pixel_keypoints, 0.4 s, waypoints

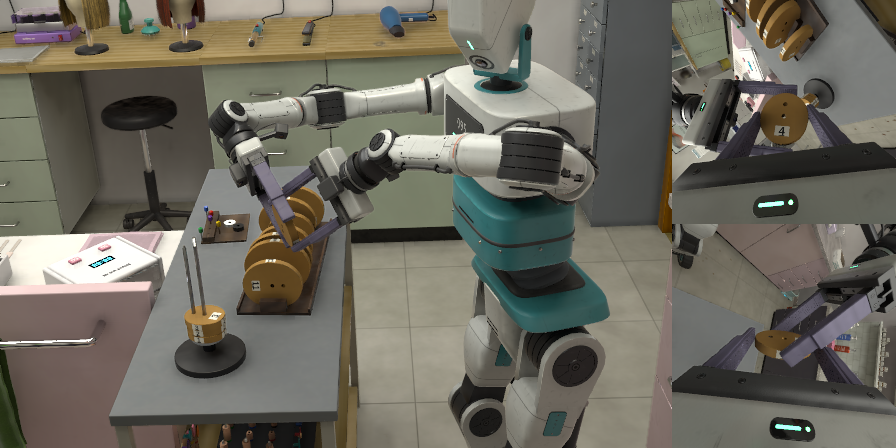R -88 6 1624, 47 80 -36, 0 -41 -91, 106. L -88 -2 1628, -70 46 55, 46 88 -16, 84. Base. Camera 994, -6 -89 -45

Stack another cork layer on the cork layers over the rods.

R421421502451520505447474499 L498453499463533499442467498 B500500500
